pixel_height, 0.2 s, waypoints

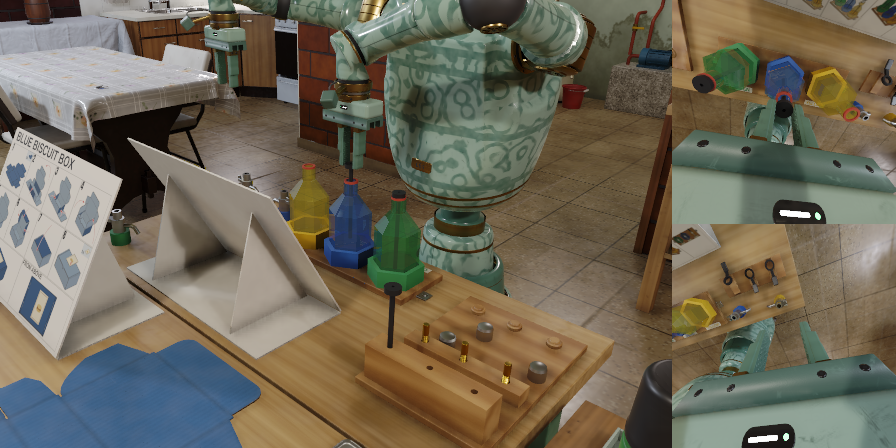R -254 282 1433, 0 100 -1, -64 0 77, 43. L 31 366 1095, -1 100 0, -72 0 70, 23. Base. Camera 590, 0 42 91, 100 -1 0

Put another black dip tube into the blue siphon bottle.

R227079308 L350165212500500500477
